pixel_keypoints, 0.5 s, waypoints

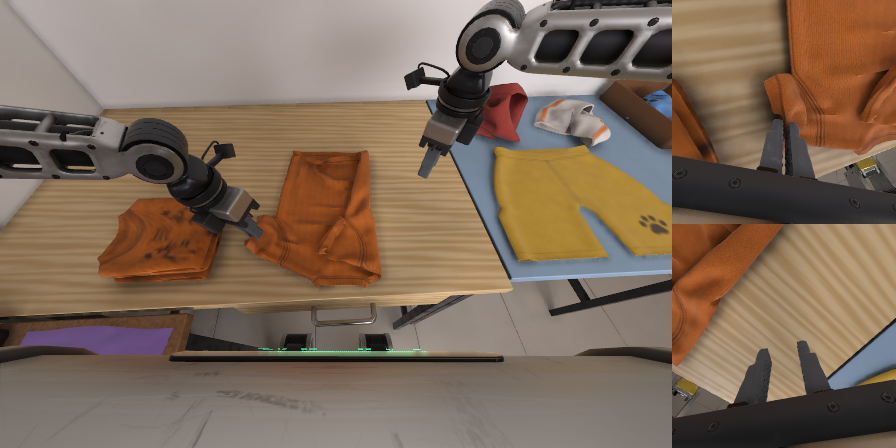R 186 -118 450, 0 52 85, 57 -70 43, 31. L -165 14 448, 26 50 83, 90 19 -40, 5. Base. Head 0 58. Camera 1232, 0 -53 -85

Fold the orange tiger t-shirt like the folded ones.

R618325500 L393440430435503455420499451 B500500500 E500499
